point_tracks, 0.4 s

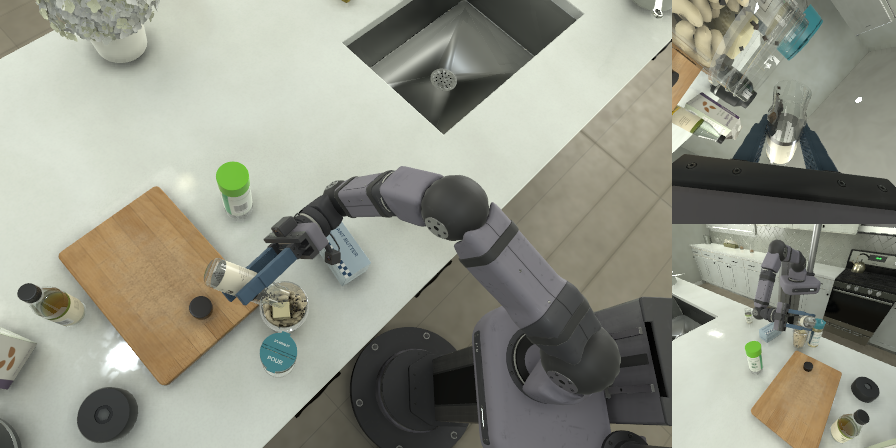R -164 117 801, -63 61 -48, 58 -4 -81, 48. Camera 1024, 11 -36 -93
0: (286.1, 247.4, 0.858)
1: (229.2, 291.1, 0.829)
2: (246.0, 294.5, 0.773)

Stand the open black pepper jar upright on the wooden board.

0: (283.3, 247.0, 0.859)
1: (229.0, 292.5, 0.835)
2: (238.7, 293.9, 0.784)
